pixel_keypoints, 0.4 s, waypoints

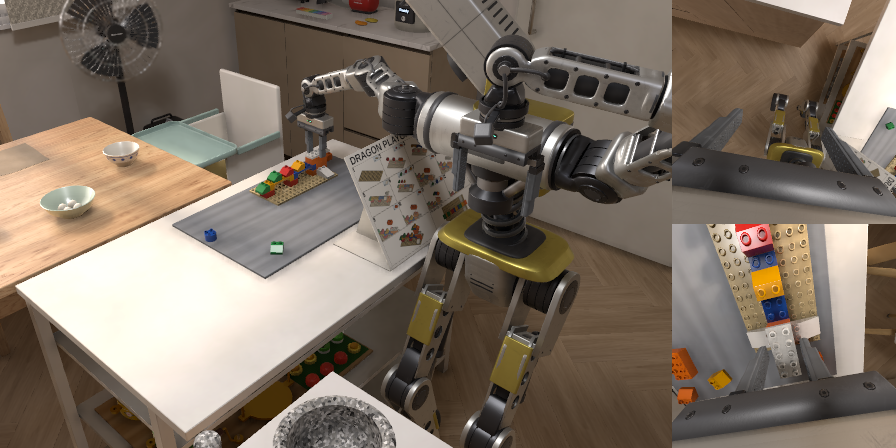R -61 -227 1991, 1 85 52, -73 -35 58, 44. L 241 -46 990, 1 85 52, -73 -35 59, 110. Base. Camera 924, -1 -85 -52

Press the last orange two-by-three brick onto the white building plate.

R468324483477383484462376484 L663346500
